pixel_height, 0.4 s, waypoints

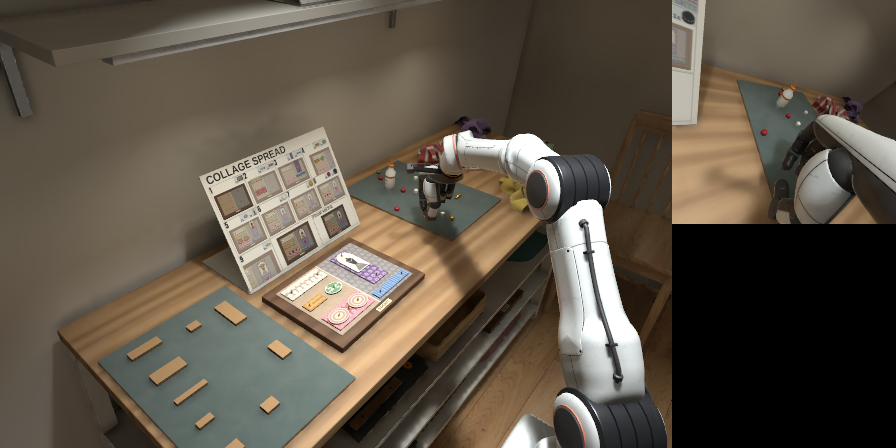R 277 738 1201, -2 100 0, -4 0 100, 5, tips 25 47 155, 26 86 157, 9 62 105, -14 57 94, -31 55 84. Base. Camera 790, 1 54 84, 100 -3 0

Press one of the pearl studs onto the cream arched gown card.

R444204045501473498499t500501500m500500501r500500501l500500500 B500500500
